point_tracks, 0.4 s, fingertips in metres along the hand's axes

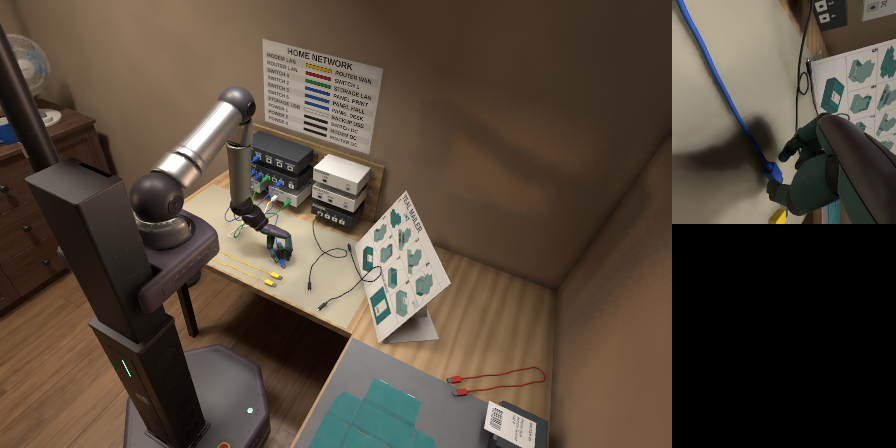R -191 122 1348, 12 99 10, 94 -15 31, 13, tips 16 27 124, 15 66 125, 6 43 74, -10 40 66, -21 39 60. Base. Camera 997, 9 -76 -64
0: (276.7, 224.1, 1.335)
1: (276.7, 258.2, 1.343)
2: (285.8, 256.6, 1.353)
3 thumb: (0.016, 0.027, 0.124)
4 index: (0.015, 0.066, 0.125)
5 middle: (0.006, 0.043, 0.074)
6 ring: (-0.010, 0.040, 0.066)
7 little: (-0.021, 0.039, 0.060)
base: (0.000, 0.000, 0.000)

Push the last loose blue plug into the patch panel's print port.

0: (276.7, 225.3, 1.339)
1: (277.6, 259.2, 1.347)
2: (285.0, 257.9, 1.356)
3 thumb: (0.016, 0.031, 0.124)
4 index: (0.015, 0.062, 0.125)
5 middle: (0.006, 0.043, 0.073)
7 little: (-0.021, 0.039, 0.059)
